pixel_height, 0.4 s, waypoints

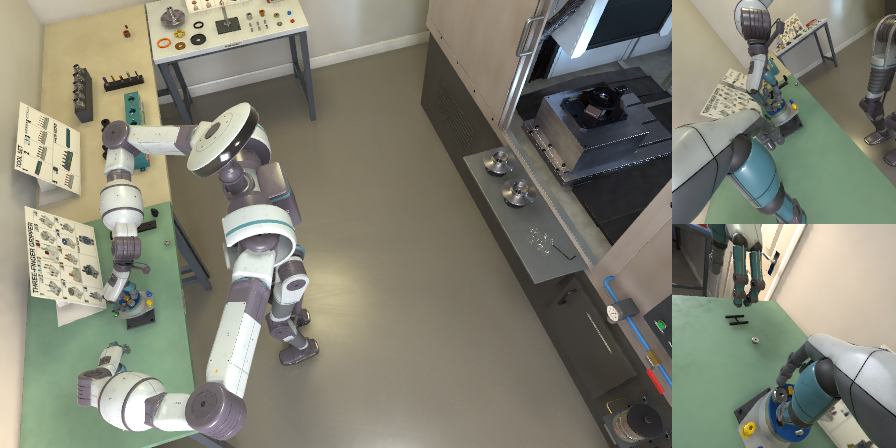R -849 1648 726, 1 100 0, -68 0 -73, 14, tips 13 34 154, 32 79 155, 9 56 88. L -780 1611 466, -1 100 0, 34 0 -94, 108, tips 21 6 153, 30 -122 155, 6 -122 155. Base. Camera 1805, -4 84 53, 100 5 0

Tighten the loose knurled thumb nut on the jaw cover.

R128300157500500500486t496515500i505485499m500500499 L126368194500500500499t500500500i500500500m500500500 B500500500
